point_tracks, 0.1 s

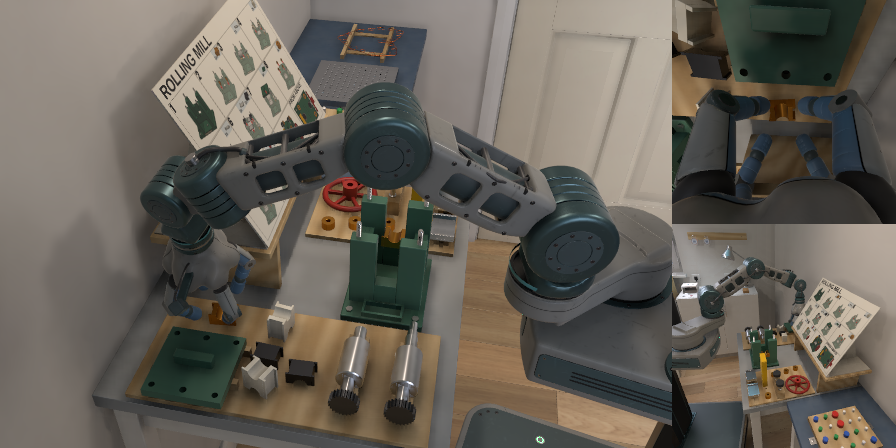R -190 117 1096, 5 61 79, -60 -62 51, 55, tips 0 -37 158, 37 0 157, 0 37 157, -37 0 157. Base. Camera 849, 0 -77 -63
0: (198.6, 253.8, 1.000)
1: (226.7, 313.7, 1.076)
2: (202.6, 281.6, 1.115)
3: (0.000, -0.037, 0.158)
4: (0.037, 0.000, 0.157)
5: (0.000, 0.037, 0.157)
6: (-0.037, 0.000, 0.157)
base: (0.000, 0.000, 0.000)

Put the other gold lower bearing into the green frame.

0: (204.1, 256.5, 1.014)
1: (229.5, 317.5, 1.088)
2: (205.4, 286.0, 1.127)
